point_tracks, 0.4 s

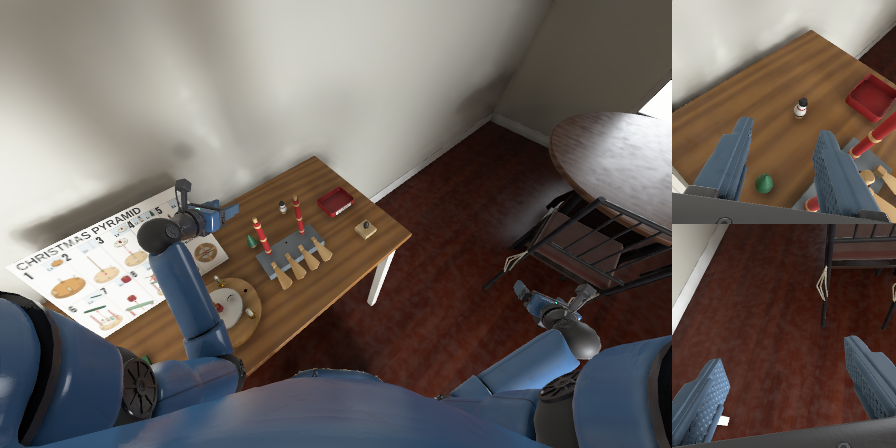R 584 204 731, 38 -16 91, 87 40 -29, 94. L -318 -49 724, 19 -33 92, 97 18 -13, 50. Base. Head 3 54. Camera 826, 0 -58 -81
0: (553.8, 313.7, 0.622)
1: (515.7, 284.0, 0.748)
2: (559.1, 303.1, 0.715)
10: (194.7, 219.3, 0.613)
11: (235.4, 208.1, 0.719)
12: (212.9, 203.8, 0.729)
base: (0.000, 0.000, 0.000)
head: (0.052, 0.949)

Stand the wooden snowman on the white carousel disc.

0: (553.9, 314.0, 0.621)
1: (515.8, 284.2, 0.747)
2: (559.2, 303.4, 0.713)
10: (193.9, 219.7, 0.612)
11: (234.8, 208.4, 0.718)
12: (212.3, 204.1, 0.727)
base: (0.017, -0.010, -0.085)
